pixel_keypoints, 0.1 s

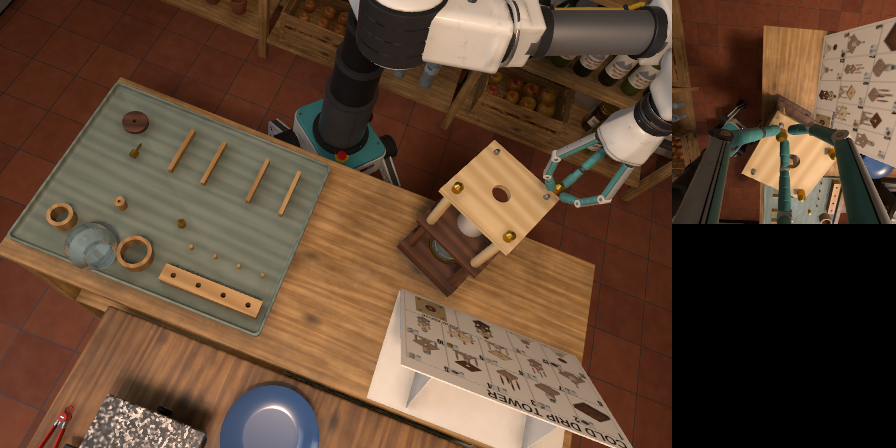R 387 -62 836, -17 39 91, -71 59 -39, 15, tips 0 -13 200, 12 7 199, -13 8 201. Base. Camera 1037, 15 -38 -91

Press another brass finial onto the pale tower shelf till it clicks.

R765397518723445513717455520t500508498i500500500m509488495 B500500500
